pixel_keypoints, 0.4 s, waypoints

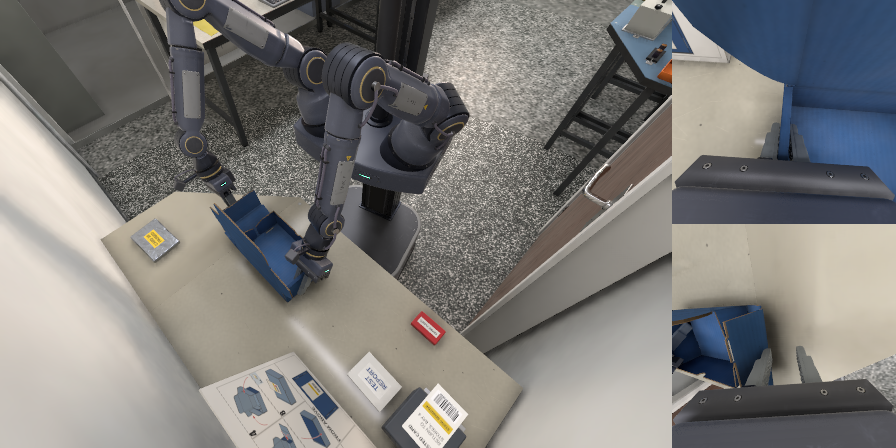R -300 -46 962, 31 73 62, -63 -33 70, 35. L -97 168 863, -33 81 49, -70 -56 44, 12. Base. Camera 839, -3 -53 -85

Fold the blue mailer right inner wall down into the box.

R384434482412488449406484467 L476542510460590504466599508 B500500500
